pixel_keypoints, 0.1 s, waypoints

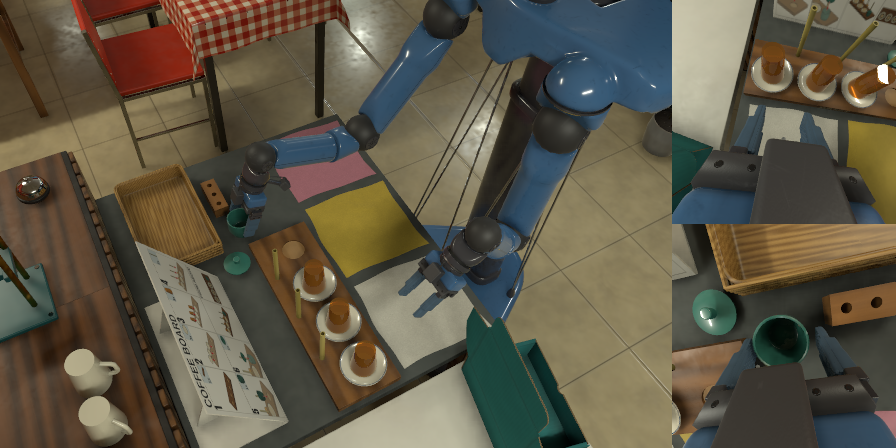R -251 -12 1600, -30 68 67, -47 -72 51, 85. L 172 174 1340, -61 68 40, -47 -72 51, 51. Base. Camera 2130, 3 -59 -81

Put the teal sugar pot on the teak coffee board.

R415444500413511501400473499 L612562499567596500584633500 B500500500
